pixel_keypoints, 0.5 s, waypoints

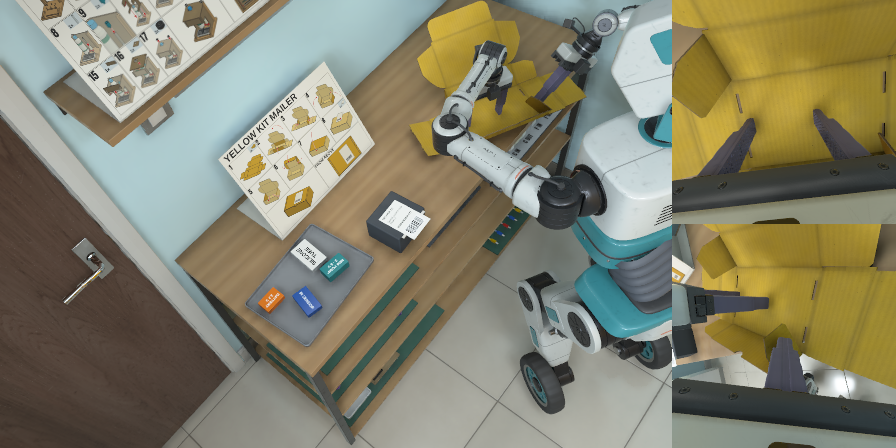R 599 -371 1740, -45 63 63, 82 2 57, 0. L 445 -328 1798, 12 47 88, 93 -37 7, 91. Base. Camera 1400, -15 -54 -83

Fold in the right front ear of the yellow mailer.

R743247495711295494716297497 L649302506662330506627352505 B500500500
